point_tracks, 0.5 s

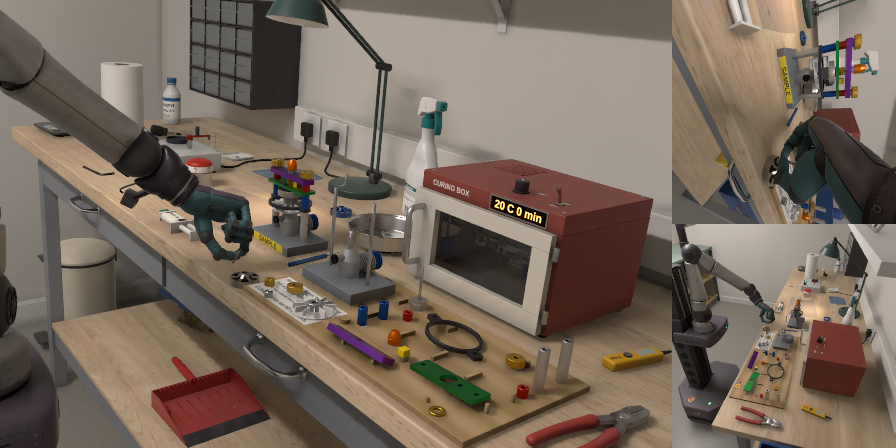R -159 60 1165, 42 90 -12, 63 -19 75, 0, tips 18 38 106, 19 52 108, 6 45 63, -10 43 56, -22 42 51. Base. Camera 456, 7 -95 -31
0: (208.3, 193.9, 1.179)
1: (233.0, 261.1, 1.157)
2: (242.0, 258.3, 1.172)
3: (0.018, 0.038, 0.106)
4: (0.019, 0.052, 0.108)
5: (0.006, 0.045, 0.063)
6: (-0.010, 0.043, 0.056)
7: (-0.022, 0.042, 0.051)
base: (0.000, 0.000, 0.000)

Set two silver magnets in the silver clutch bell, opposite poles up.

0: (205.9, 207.2, 1.183)
1: (238.1, 268.3, 1.147)
2: (247.1, 265.2, 1.162)
3: (0.018, 0.043, 0.103)
4: (0.020, 0.047, 0.105)
5: (0.006, 0.044, 0.063)
6: (-0.010, 0.044, 0.055)
7: (-0.021, 0.041, 0.052)
